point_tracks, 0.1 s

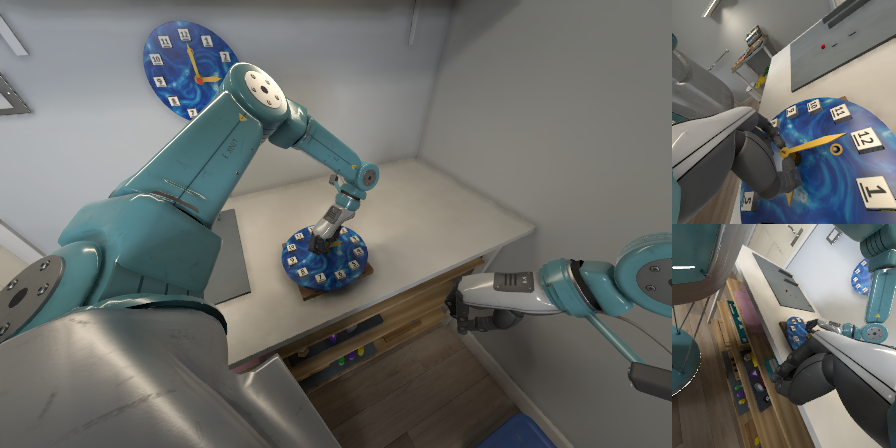R 209 164 362, 0 76 65, -85 -34 40, 0, tips 11 42 121, 22 48 125, 3 51 126. L -29 69 615, -5 74 67, 65 -49 59, 9, tips 18 -30 106, 18 -63 108, 6 -44 66. Base. Head 47 41. Camera 504, 0 -76 -66
0: (500.0, 280.4, 0.284)
1: (471.3, 327.4, 0.358)
2: (457.9, 320.9, 0.366)
3: (0.011, 0.042, 0.121)
4: (0.022, 0.048, 0.125)
5: (0.003, 0.051, 0.126)
10: (325.3, 214.5, 0.535)
11: (327.9, 245.3, 0.624)
12: (320.9, 251.0, 0.607)
13: (0.018, -0.030, 0.106)
14: (0.018, -0.063, 0.108)
15: (0.006, -0.044, 0.066)
base: (0.000, 0.000, 0.000)
head: (0.819, 0.715)

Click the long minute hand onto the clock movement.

3: (0.010, 0.042, 0.121)
4: (0.022, 0.047, 0.125)
5: (0.003, 0.050, 0.126)
10: (325.3, 214.2, 0.535)
11: (327.8, 245.1, 0.623)
12: (320.9, 250.7, 0.606)
13: (0.018, -0.031, 0.106)
15: (0.006, -0.043, 0.073)
